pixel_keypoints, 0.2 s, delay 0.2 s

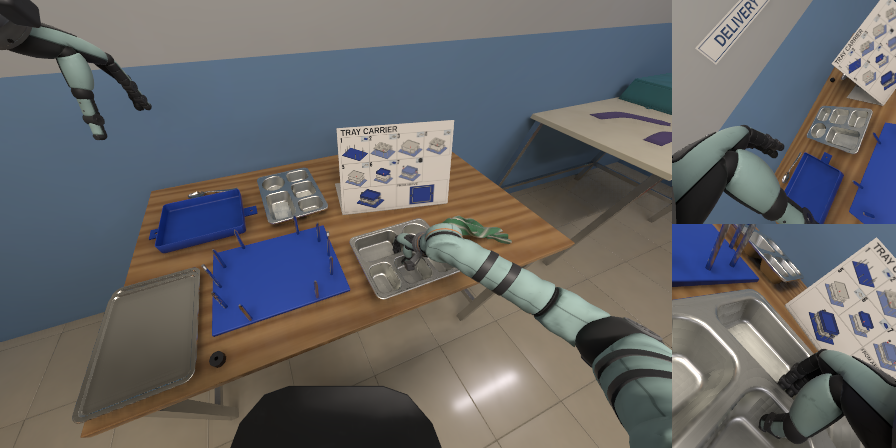R 198 97 692, 1 67 74, -35 -69 63, 24, tips 13 18 105, 18 54 106, 4 55 105. L -312 -157 328, 0 67 74, 0 74 -67, 81, tips 13 10 103, 18 -89 104, 3 -90 105. Base. Head 0 42. Camera 608, 0 -67 -74

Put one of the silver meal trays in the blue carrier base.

R576492446568539460563527447t504534486i499475489m501488495 L208166500 B500500500
